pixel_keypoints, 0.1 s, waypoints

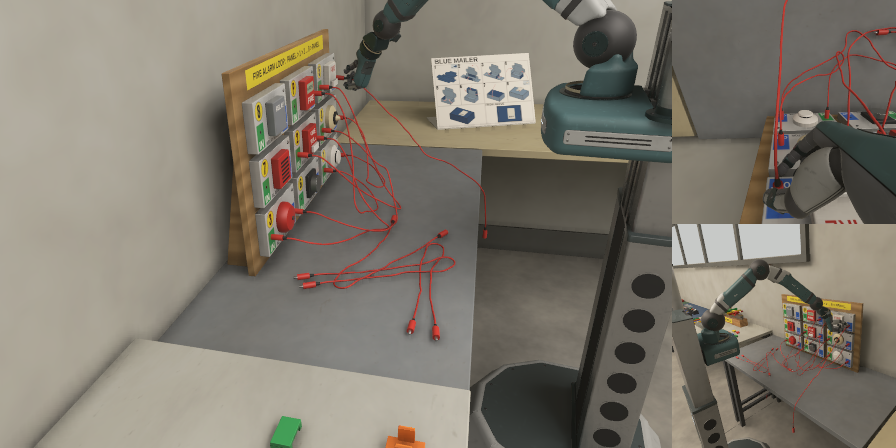R 34 -447 1592, -54 -12 83, -2 99 12, 11, tips 15 28 125, 15 66 126, 6 43 74. Base. Camera 1442, -4 -89 -45

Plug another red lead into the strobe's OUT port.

R532274501510277501510287500t500509499i501489499m500500499 B500500501
